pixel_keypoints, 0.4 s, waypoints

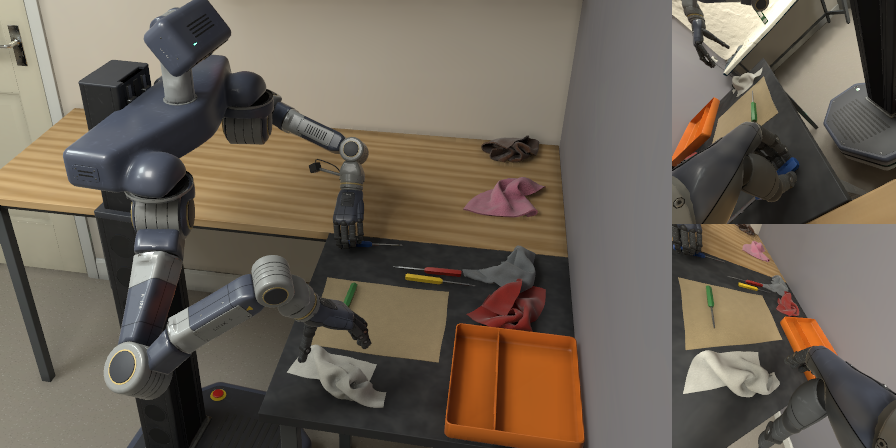R -11 234 1452, 2 84 54, 88 -27 39, 96, tips 15 -12 123, 21 106 124, 4 106 125, -13 107 122, -28 104 102. L 21 46 1993, 5 85 53, 19 -53 83, 12, tips 16 -32 124, 21 -60 126, 4 -59 125, -12 -56 122, -28 -56 110. Base. Camera 1129, -1 -84 -54

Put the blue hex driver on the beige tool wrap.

Rt500500500 L506452486508509484507515489t501480493i500513496m500505498r500502499l500500500 B500500500
